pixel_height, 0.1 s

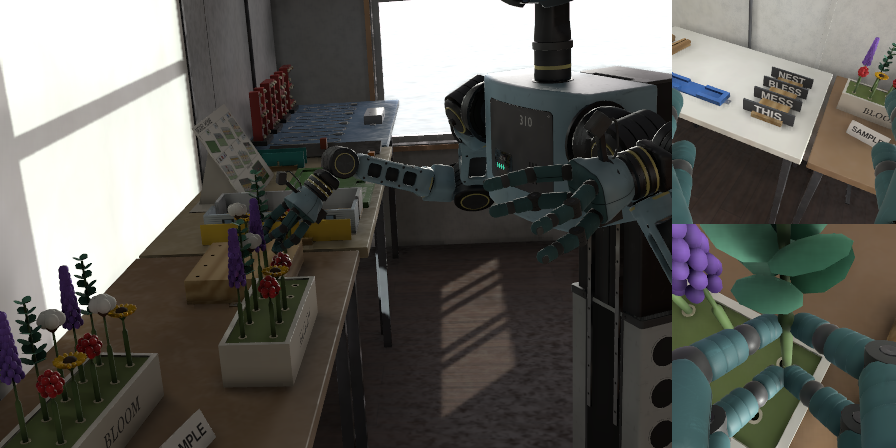R -178 578 1784, -69 65 -30, -40 0 92, 3, tips 18 -8 130, 19 11 130, -19 5 130, -19 -6 130. L 190 316 1000, -95 23 -20, -24 -13 96, 112, tips 19 66 131, 19 -66 131, -19 -66 131, -19 66 131. Base. Camera 752, -2 29 96, 100 8 0

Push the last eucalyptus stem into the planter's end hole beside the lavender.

R271244170500500500497t500507497i500489495m500490495r500511495 L519217437 B500500500
